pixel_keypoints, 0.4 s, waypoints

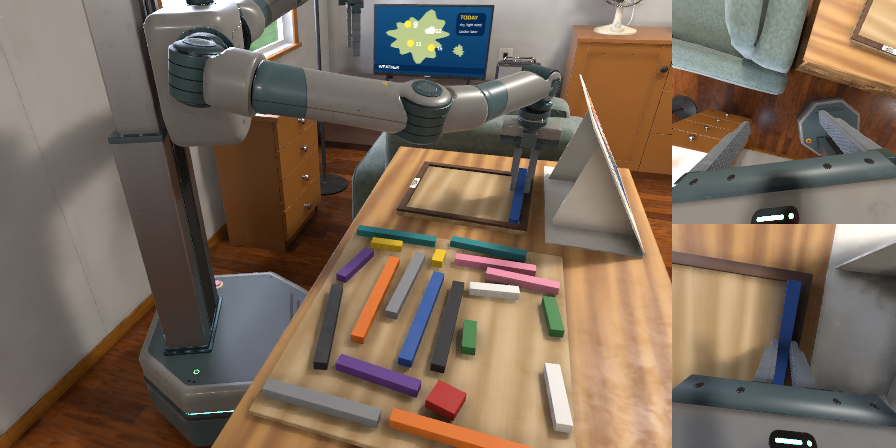R 460 -95 1217, 4 83 55, 93 17 -33, 21. L 55 -544 1504, 3 86 51, 7 51 -86, 128. Base. Camera 595, -3 -86 -51

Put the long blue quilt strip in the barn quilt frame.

R691379507675444502689448504 L516173500519243500514229500 B500500500
